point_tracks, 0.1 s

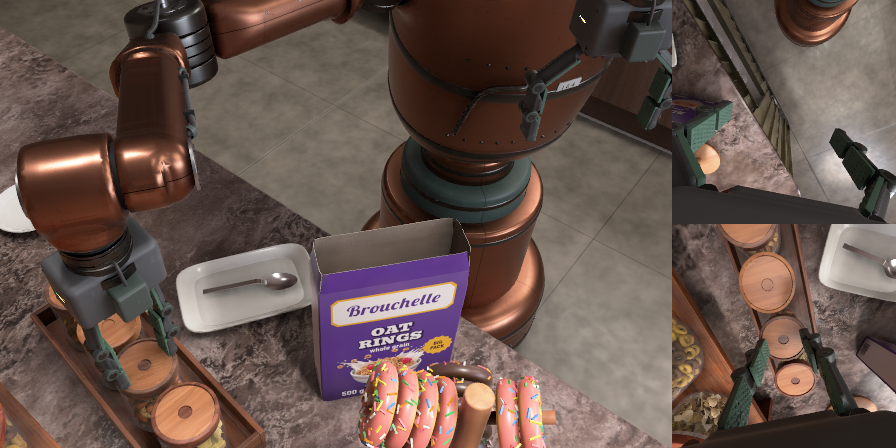R -220 148 747, 0 68 73, 72 -51 47, 50. L 306 -116 806, 0 68 73, 99 -11 10, 138. Camera 783, 0 -68 -73
0: (113.6, 289.0, 0.659)
1: (112.8, 372.8, 0.730)
2: (166.0, 335.3, 0.763)
10: (616.0, 41.6, 0.718)
11: (646.7, 122.1, 0.814)
12: (523.4, 134.4, 0.799)

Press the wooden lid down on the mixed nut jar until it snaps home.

0: (118.2, 300.7, 0.673)
1: (117.2, 381.5, 0.745)
2: (169.1, 344.3, 0.778)
10: (615.6, 42.1, 0.718)
11: (646.4, 122.5, 0.814)
12: (523.1, 134.9, 0.799)
